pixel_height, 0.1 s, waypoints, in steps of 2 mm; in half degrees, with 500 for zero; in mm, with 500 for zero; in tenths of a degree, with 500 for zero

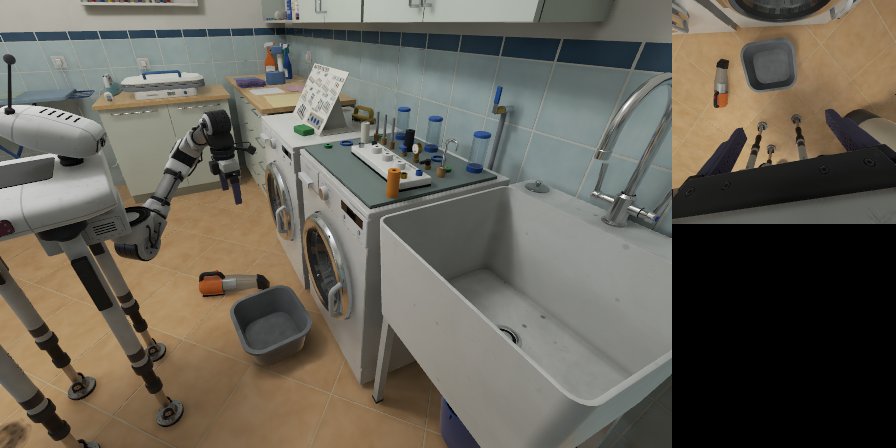R -340 464 926, 0 100 0, 57 0 -82, 110. Base. Camera 1307, 0 53 85, 100 1 0

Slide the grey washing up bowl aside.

R231196415
